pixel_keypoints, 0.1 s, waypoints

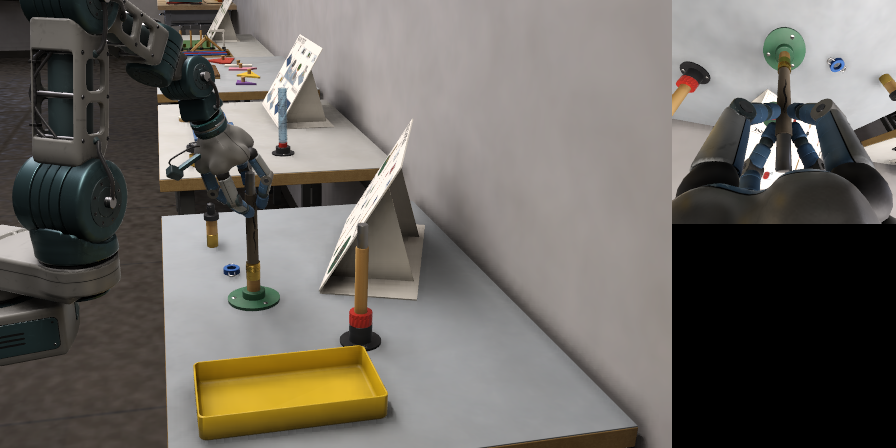R -159 -40 1384, 33 76 56, 7 -61 79, 21, tips 0 -19 159, 19 0 159, 0 20 159, -20 0 159. Base. Camera 642, 1 -94 -35

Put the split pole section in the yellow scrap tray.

R386381498412467503414455493t500506496i494500494m500489493r511500493 B500500500
